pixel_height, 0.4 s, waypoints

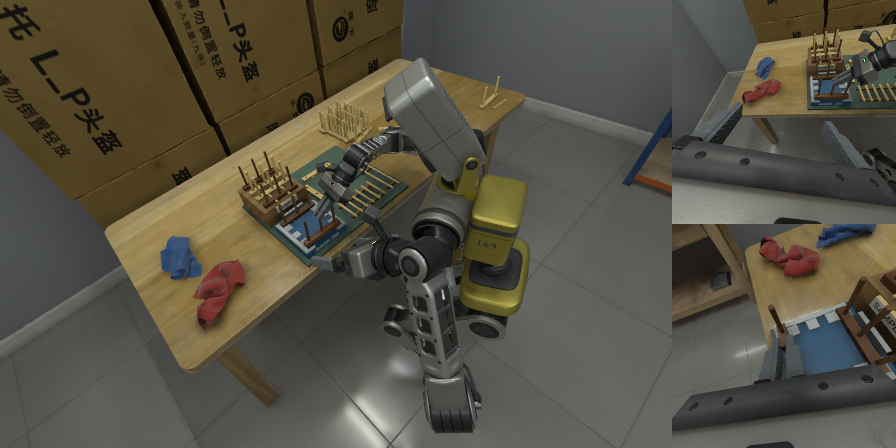R -157 768 742, -63 65 -43, -56 1 83, 7. L -68 565 433, -70 50 52, 71 36 61, 110. Base. Camera 912, -10 74 67, 99 13 0

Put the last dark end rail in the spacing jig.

R319214139501500501493 L339251347 B500500500
